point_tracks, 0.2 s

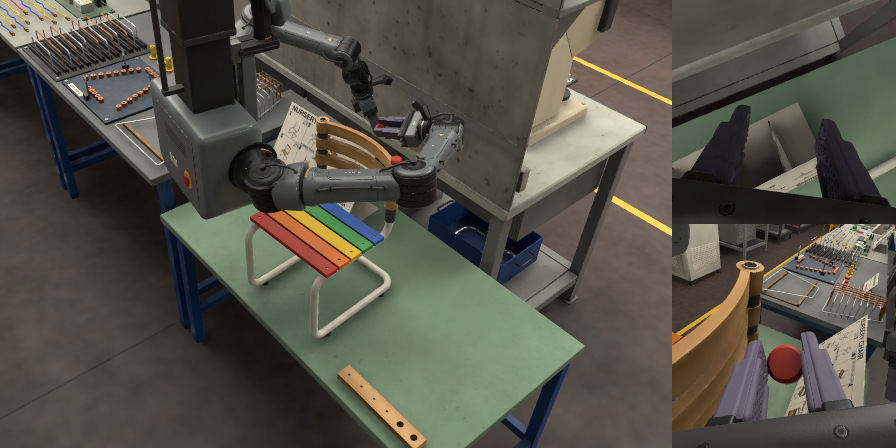R 129 -273 1971, -86 -12 50, 38 -81 45, 30. L 131 -328 2306, 34 68 65, 14 65 -75, 55. Base. Camera 1593, 3 -75 -66
0: (419.7, 128.6, 1.912)
1: (377.6, 132.8, 1.960)
2: (383.6, 119.7, 1.983)
10: (363.4, 94.5, 2.228)
11: (376.8, 129.8, 2.278)
12: (372.6, 117.6, 2.334)
base: (0.000, 0.000, 0.000)

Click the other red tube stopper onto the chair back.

0: (403.2, 106.0, 1.910)
1: (363.6, 117.6, 1.962)
2: (364.8, 112.6, 1.974)
10: (363.3, 94.5, 2.228)
11: (376.7, 129.7, 2.278)
12: (372.6, 117.5, 2.334)
